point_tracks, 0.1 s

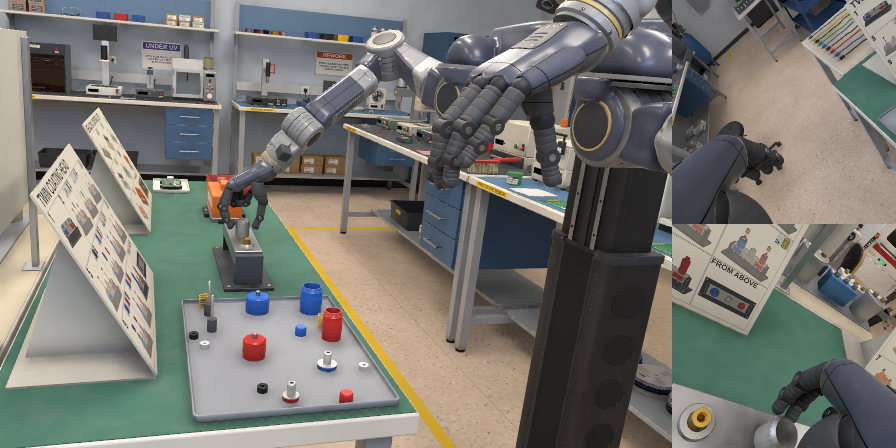R -198 -3 1301, -7 96 26, -100 -7 -1, 36, tips 15 21 124, 24 73 126, 7 73 126, -10 41 66, -21 39 59. L 147 -47 559, -8 96 26, 96 0 28, 96, tips 15 12 123, 21 -106 124, 4 -106 125, -13 -107 122, -28 -104 102. Base. Camera 1314, 8 -96 -26
0: (244.3, 165.9, 1.269)
1: (255.6, 222.4, 1.301)
2: (229.2, 220.5, 1.300)
3: (0.015, 0.021, 0.124)
4: (0.024, 0.073, 0.126)
5: (0.007, 0.073, 0.126)
6: (-0.010, 0.041, 0.066)
7: (-0.021, 0.039, 0.059)
10: (516.0, 35.6, 0.528)
11: (550.1, 173.5, 0.576)
12: (438.3, 170.3, 0.543)
13: (0.015, 0.012, 0.123)
14: (0.021, -0.106, 0.124)
15: (0.004, -0.106, 0.125)
16: (-0.013, -0.107, 0.122)
17: (-0.028, -0.104, 0.102)
base: (0.000, 0.000, 0.000)

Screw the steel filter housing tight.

0: (244.0, 165.8, 1.271)
1: (255.1, 221.5, 1.309)
2: (228.4, 221.2, 1.295)
3: (0.014, 0.021, 0.124)
7: (-0.021, 0.039, 0.060)
10: (515.6, 35.9, 0.528)
11: (549.9, 173.8, 0.575)
12: (438.0, 170.7, 0.542)
